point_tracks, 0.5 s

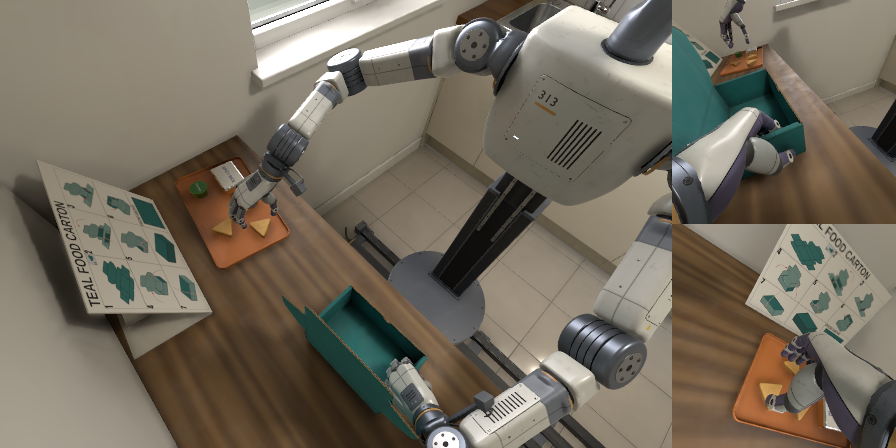R -199 -17 866, -4 55 84, -89 35 -27, 66, tips 15 7 125, 21 87 126, 4 88 125, -12 88 122, -28 90 109. L 173 334 761, 23 20 95, 66 69 -30, 4, tips 18 -39 123, 21 -59 125, 4 -58 124, -12 -58 121, -28 -57 109. Base. Camera 1724, 4 -54 -84
0: (249.1, 186.6, 0.766)
1: (273.0, 210.6, 0.878)
2: (241.1, 222.2, 0.855)
3: (0.015, 0.007, 0.125)
4: (0.021, 0.087, 0.126)
5: (0.004, 0.088, 0.125)
6: (-0.012, 0.088, 0.122)
7: (-0.028, 0.090, 0.109)
10: (411.0, 385.3, 0.646)
11: (415.8, 375.8, 0.757)
12: (408.0, 367.0, 0.764)
13: (0.018, -0.039, 0.123)
14: (0.021, -0.059, 0.125)
15: (0.004, -0.058, 0.124)
16: (-0.012, -0.058, 0.121)
17: (-0.028, -0.057, 0.109)
base: (0.000, 0.000, 0.000)

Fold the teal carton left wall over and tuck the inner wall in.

0: (213.1, 182.6, 0.809)
1: (240.7, 208.7, 0.916)
2: (208.0, 213.4, 0.903)
3: (0.015, 0.006, 0.125)
6: (-0.012, 0.089, 0.122)
10: (410.8, 385.7, 0.647)
11: (415.3, 375.2, 0.758)
12: (408.7, 367.8, 0.764)
13: (0.022, -0.056, 0.116)
14: (0.020, -0.048, 0.121)
15: (0.004, -0.054, 0.123)
17: (-0.028, -0.056, 0.109)
